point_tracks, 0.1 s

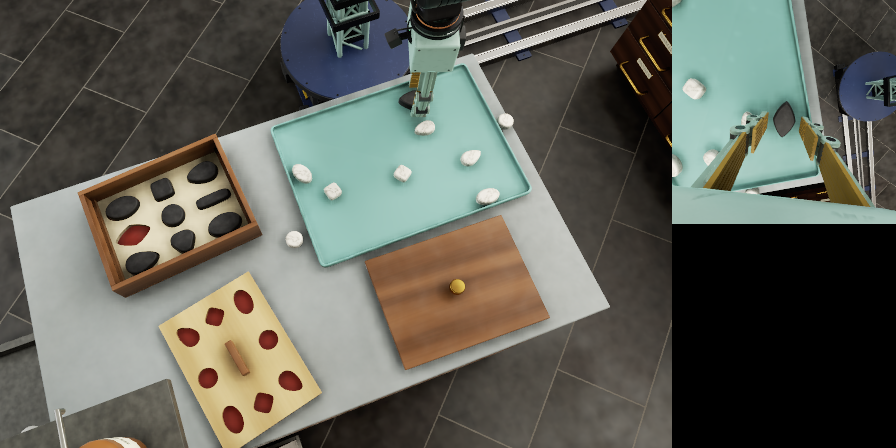R 180 -282 1199, 2 33 94, 0 -94 33, 64. Camera 1083, -2 -33 -94
0: (425.2, 59.5, 1.085)
1: (418.6, 110.0, 1.185)
2: (416.6, 76.7, 1.212)

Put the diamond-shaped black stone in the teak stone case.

0: (425.2, 59.4, 1.085)
1: (418.3, 105.0, 1.189)
2: (416.9, 81.6, 1.208)
